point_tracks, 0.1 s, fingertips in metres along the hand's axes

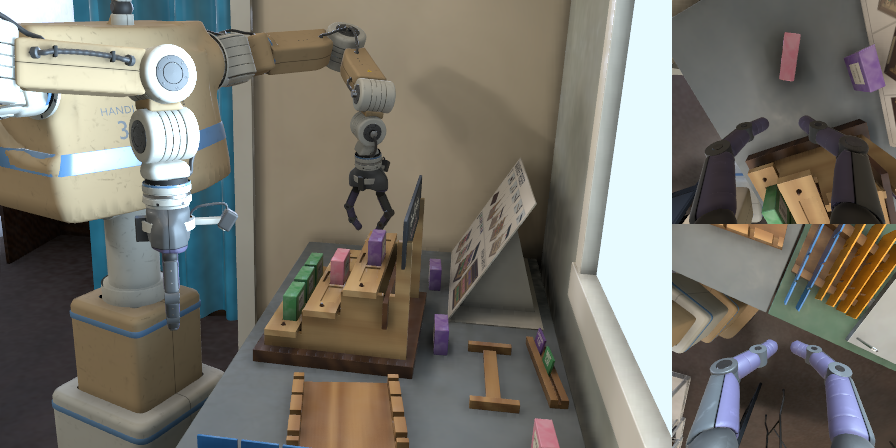R -213 118 937, -1 97 26, 23 25 -94, 14, tips 0 -16 146, 0 15 147. L 75 5 1644, 2 90 44, 86 20 -46, 35, tips 0 26 146, 0 -26 146. Base. Camera 638, 2 -95 -30
0: (167.6, 224.5, 0.906)
1: (171.7, 308.3, 0.954)
2: (172.2, 318.1, 0.921)
3 thumb: (0.000, -0.016, 0.146)
4 index: (0.000, 0.015, 0.147)
10: (367.3, 176.7, 1.592)
11: (378.2, 227.7, 1.632)
12: (357.2, 222.9, 1.657)
13 thumb: (0.000, 0.026, 0.146)
14 index: (0.000, -0.026, 0.146)
base: (0.000, 0.000, 0.000)

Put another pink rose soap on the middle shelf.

0: (167.8, 224.7, 0.906)
1: (171.8, 308.6, 0.953)
2: (172.3, 318.3, 0.921)
3 thumb: (0.000, -0.015, 0.147)
10: (382.2, 176.3, 1.651)
11: (390.5, 227.6, 1.678)
12: (371.1, 222.6, 1.708)
13 thumb: (0.000, 0.025, 0.146)
